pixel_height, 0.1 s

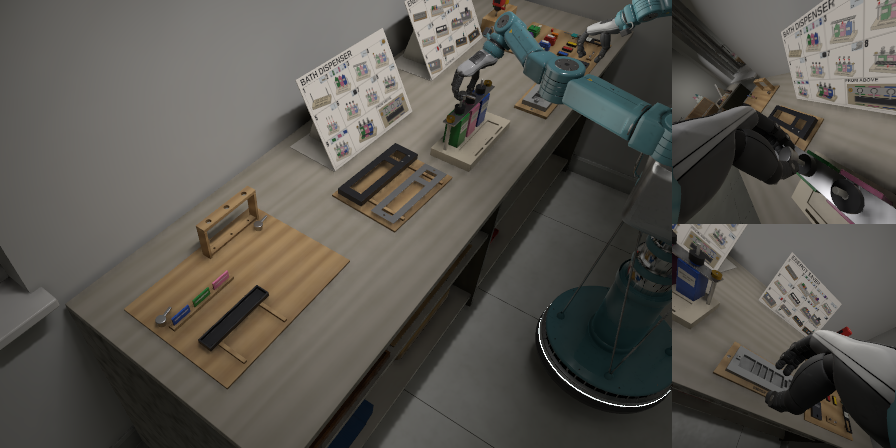R 821 915 1651, 0 100 0, -65 0 76, 35, tips 15 22 124, 24 72 125, 7 72 125. L 386 935 1458, -5 100 -3, 88 5 47, 14, tips 15 -32 124, 23 -61 125, 6 -62 126. Base. Camera 1139, 0 72 70, 100 -1 0

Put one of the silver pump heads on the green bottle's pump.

R589055224500500500501t500500500i500500500m500500500 L462095198500500500486t501490497i499505498m500505498 B500500500
